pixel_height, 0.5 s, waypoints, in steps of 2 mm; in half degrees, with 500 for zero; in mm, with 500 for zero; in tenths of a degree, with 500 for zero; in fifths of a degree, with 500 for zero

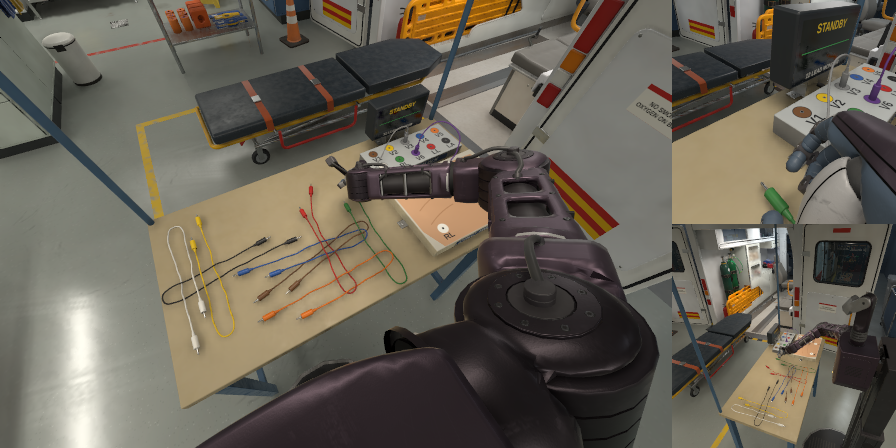R 30 570 521, -43 83 36, 63 0 78, 21, tips 14 16 91, 14 63 91, 5 37 62, -8 34 56, -18 33 50. Base. Head -28 57. Camera 1495, 0 84 54, 100 0 0

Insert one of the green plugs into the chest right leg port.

R351186437503532502501t500500500m500500500r500500500l500500500 B500500500 E500500
